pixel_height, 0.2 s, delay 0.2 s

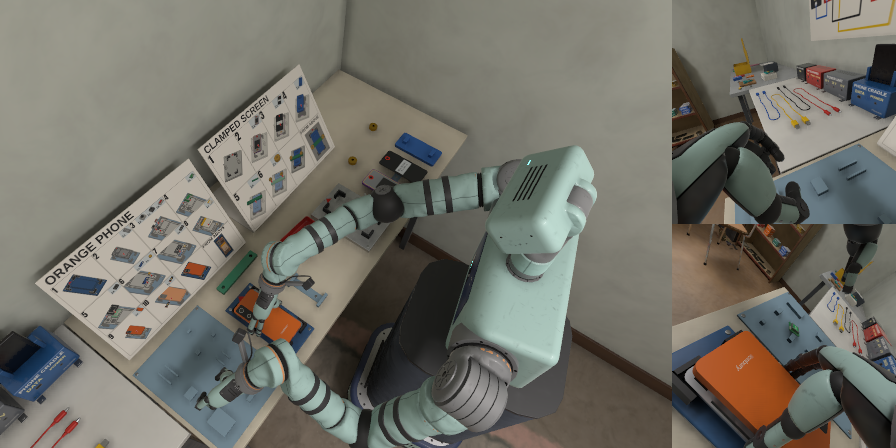R -101 1068 366, 4 100 6, -55 7 -83, 81, tips 13 -8 104, 18 86 105, 3 87 106. L -204 982 182, -48 82 32, 56 0 83, 17, tips 14 -19 90, 14 -60 92, 5 -37 63. Base. Camera 1105, 6 85 52, 100 -7 0

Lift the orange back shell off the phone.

R267317036500500500489t500507500i500494500m500494500 L209385123500500500501t500500500i500500500m500500500 B500500500
